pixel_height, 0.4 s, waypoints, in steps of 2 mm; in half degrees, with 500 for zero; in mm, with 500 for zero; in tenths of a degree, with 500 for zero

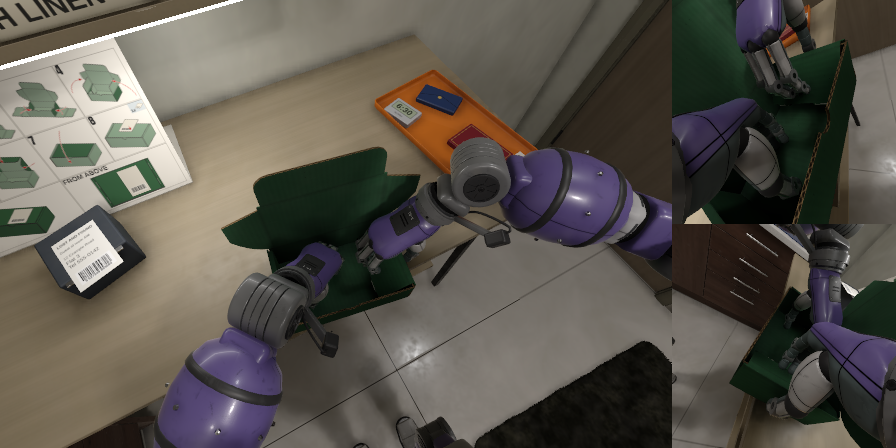R 89 550 221, 4 100 1, -96 4 -28, 44, tips 15 17 125, 21 76 125, 4 77 125, -12 76 122. L -31 582 190, -4 100 4, -46 1 -89, 51, tips 15 -14 124, 21 -80 126, 4 -79 125, -13 -80 121. Base. Camera 1500, -1 88 47, 100 1 0

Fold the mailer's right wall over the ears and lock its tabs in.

R388259471509498471499t500500500i500500501m501499500r500500500 L322286454499500501498t501498500i500500499m500500500r500500500 B500500500
